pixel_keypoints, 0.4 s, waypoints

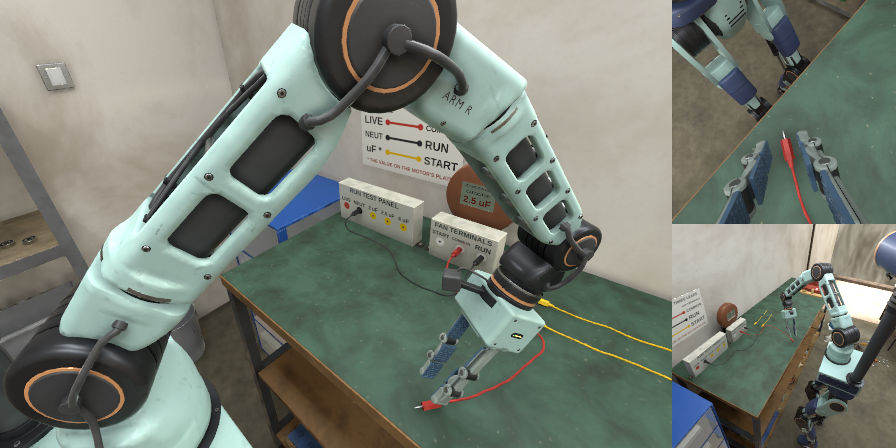R 162 246 529, -41 82 39, -15 -48 86, 35. Base. Camera 558, -7 -86 -50

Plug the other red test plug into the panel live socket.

R645664519608765518594719517
